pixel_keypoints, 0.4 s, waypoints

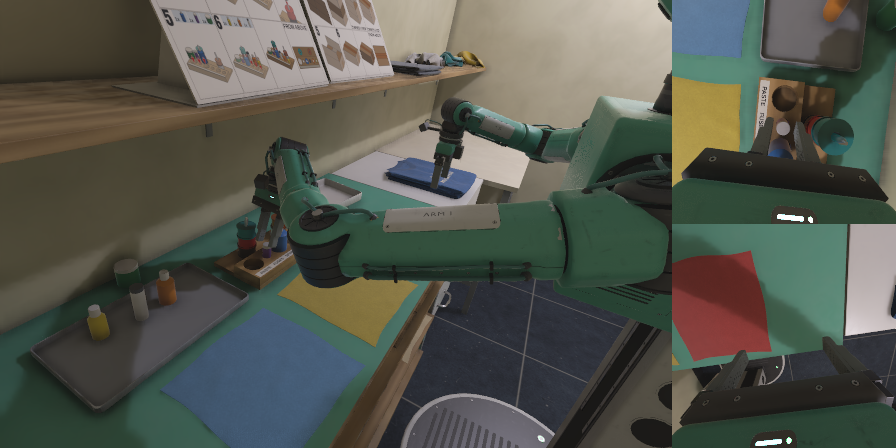R 328 -143 1139, -10 87 47, 49 -37 79, 110. L -167 37 870, -29 94 19, -82 -35 46, 31. Base. Camera 546, 10 -87 -48

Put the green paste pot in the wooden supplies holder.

R611376500596440500607423500 L440437472419503474433515471 B500500500
